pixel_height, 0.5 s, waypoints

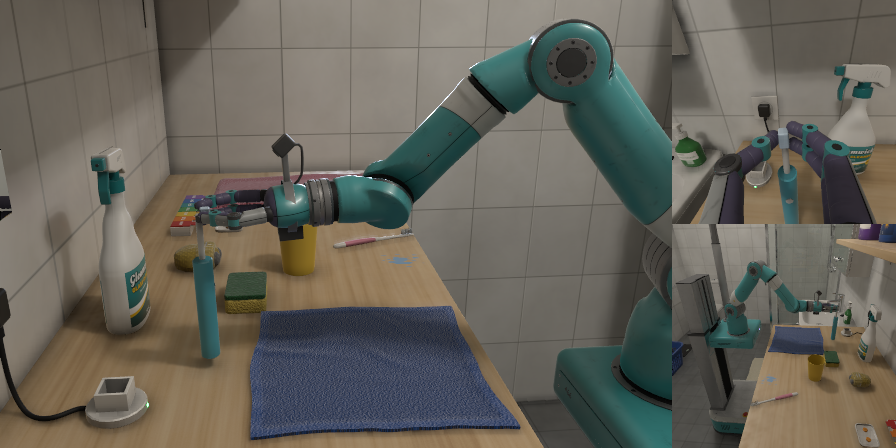R -159 229 703, -98 5 -18, -18 0 98, 5, tips 0 -10 121, 10 9 123, -10 9 123. Camera 443, 0 32 95, 100 0 0

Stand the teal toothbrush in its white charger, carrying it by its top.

R164195251500500500495t500510495i500493497m500493497
